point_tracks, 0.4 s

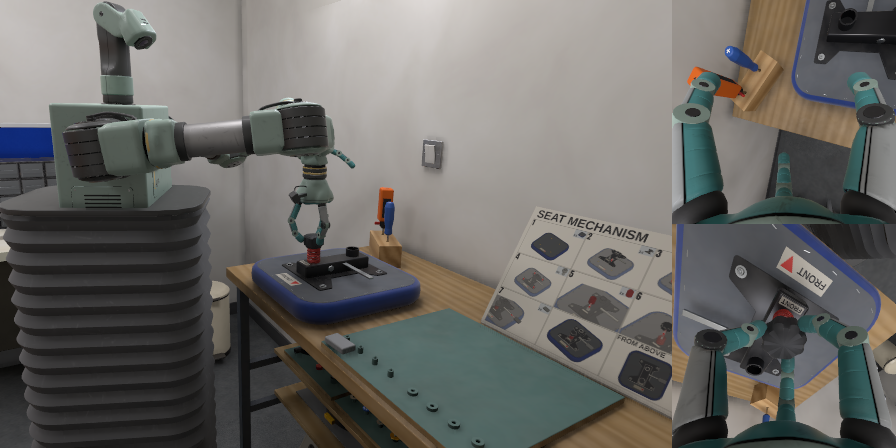R -57 32 1211, -3 97 24, -52 -22 83, 46, tips 0 -31 146, 29 9 146, -24 20 146. L -23 -141 1464, 52 86 -3, -37 20 -91, 142, tips 0 82 147, 71 -41 147, -71 -41 147. Base. Camera 479, 3 -97 -24
0: (313.4, 188.9, 1.183)
1: (318.9, 238.9, 1.184)
2: (306.4, 232.7, 1.238)
3: (0.000, -0.031, 0.146)
4: (0.029, 0.009, 0.146)
5: (-0.024, 0.020, 0.146)
10: (307.3, 143.7, 1.468)
11: (316.8, 180.1, 1.391)
12: (337.3, 174.3, 1.538)
13: (0.000, 0.082, 0.147)
14: (0.071, -0.041, 0.147)
15: (-0.071, -0.041, 0.147)
base: (0.000, 0.000, 0.000)

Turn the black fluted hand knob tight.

0: (313.8, 188.9, 1.183)
1: (320.0, 239.4, 1.181)
2: (306.1, 232.3, 1.243)
3: (0.000, -0.036, 0.146)
4: (0.033, 0.013, 0.146)
5: (-0.029, 0.022, 0.147)
10: (307.4, 143.7, 1.468)
11: (316.7, 180.1, 1.391)
12: (337.3, 174.2, 1.538)
